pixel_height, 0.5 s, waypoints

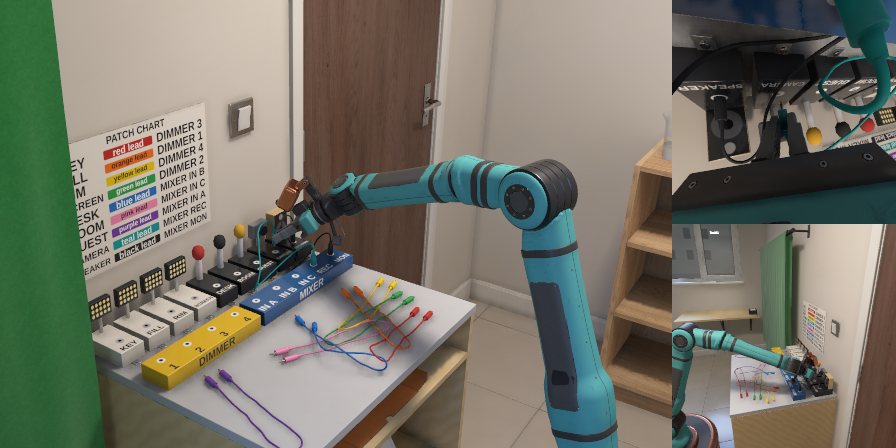R -131 868 1831, -80 58 13, -17 0 -99, 11. Camera 949, 1 41 91, 100 -2 0

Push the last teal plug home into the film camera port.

R278238073500500503489
